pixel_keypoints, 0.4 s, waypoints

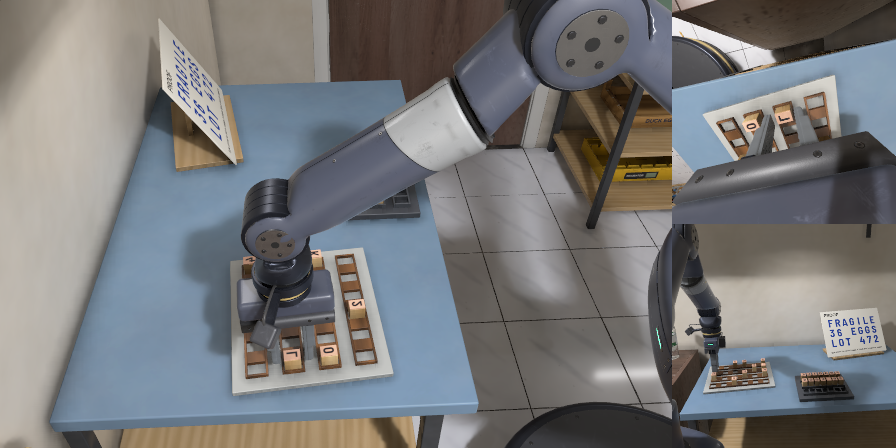R -57 163 805, 3 75 67, -99 11 -8, 31. Camera 698, -1 -75 -67

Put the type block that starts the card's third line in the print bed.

R449598505469689504443693506
